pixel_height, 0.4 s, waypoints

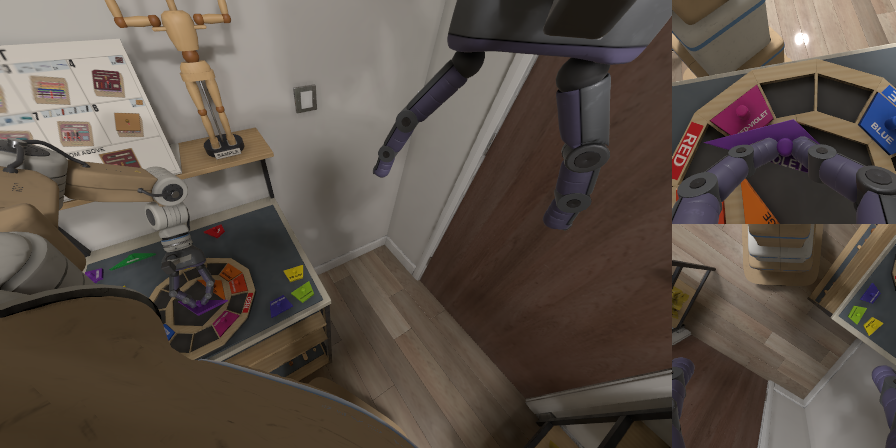R 112 120 163, 0 100 0, -88 0 48, 126, tips 0 -74 146, 0 74 147. L -359 563 262, 19 82 -54, -94 -1 -34, 7, tips 0 13 145, 0 -11 146. Base. Camera 650, 0 72 69, 100 0 0

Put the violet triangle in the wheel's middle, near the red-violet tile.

R460185530500500500500 L193309065500452499493t500493497i500512495 B500500500
